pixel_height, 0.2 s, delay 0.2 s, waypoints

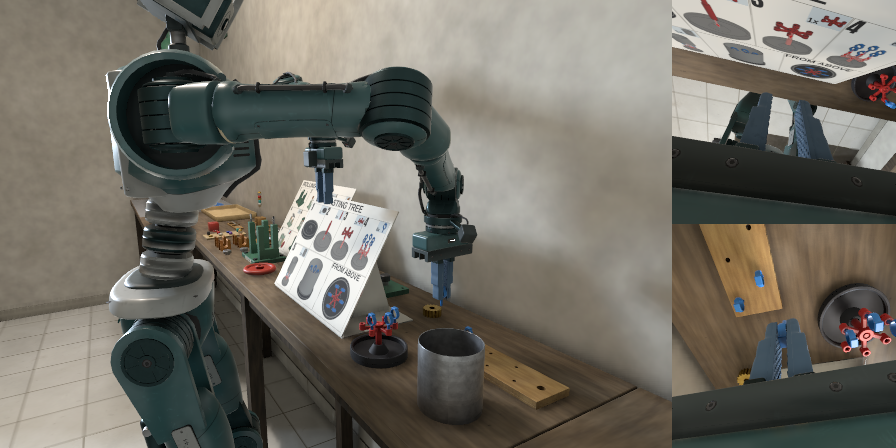R 197 295 814, 1 100 0, -87 1 -49, 8. L -30 138 1053, 1 100 0, 47 -1 -88, 25. Base. Camera 425, 0 19 98, 100 2 0

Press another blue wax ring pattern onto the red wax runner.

R394274158501504501492 L324197287500500500500 B499500500
